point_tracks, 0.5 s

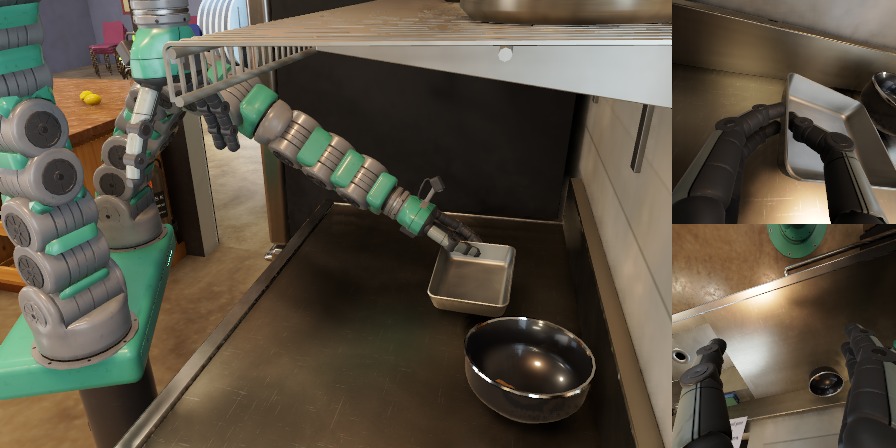R -183 -84 635, 4 91 42, 51 -38 77, 126, tips 0 -75 146, 12 74 147, -12 74 147. L 250 46 960, 83 52 -17, -35 27 -90, 0, tips 0 7 145, 12 -5 145, -12 -9 146. Camera 1448, -4 -91 -42
0: (166.7, 50.3, 0.585)
1: (135.3, 172.0, 0.579)
2: (224.7, 138.5, 0.691)
3: (0.000, -0.075, 0.146)
4: (0.012, 0.074, 0.147)
5: (-0.012, 0.074, 0.147)
10: (415.1, 213.7, 0.981)
11: (470.8, 249.6, 0.951)
12: (472.1, 246.2, 0.969)
13: (0.000, 0.007, 0.145)
14: (0.012, -0.005, 0.145)
15: (-0.012, -0.009, 0.146)

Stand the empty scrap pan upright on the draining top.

0: (167.0, 50.2, 0.585)
1: (135.5, 171.9, 0.579)
2: (224.9, 138.4, 0.692)
10: (413.3, 237.8, 1.007)
11: (467.8, 272.8, 0.974)
12: (468.6, 270.3, 0.993)
13: (0.000, -0.014, 0.133)
14: (0.012, 0.012, 0.135)
15: (-0.012, 0.010, 0.136)
